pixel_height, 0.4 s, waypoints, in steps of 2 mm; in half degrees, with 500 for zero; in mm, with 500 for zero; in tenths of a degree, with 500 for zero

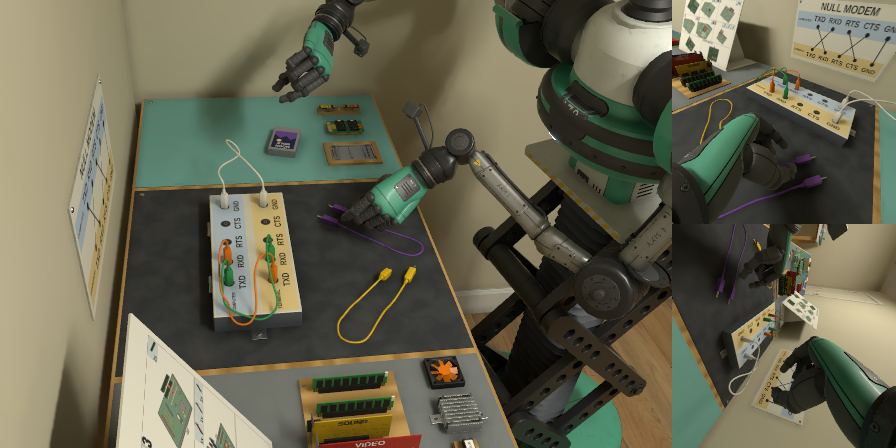R -57 608 1137, -77 57 -27, 34 1 -94, 14, tips 15 27 124, 15 68 126, 6 43 74, -10 40 66, -21 39 59. L 81 758 988, -59 74 32, 49 1 87, 14, tips 15 -26 124, 15 -68 126, 6 -43 74, -10 -41 66, -21 -40 59. Base. Camera 1629, 4 63 78, 100 -7 0

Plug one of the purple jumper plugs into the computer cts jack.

R282091510500500500501t499500500i500500500m500500500r500500500l500500500 L334218419502499499501t500500500i500500500m500500500r500500500l500500500 B500500500
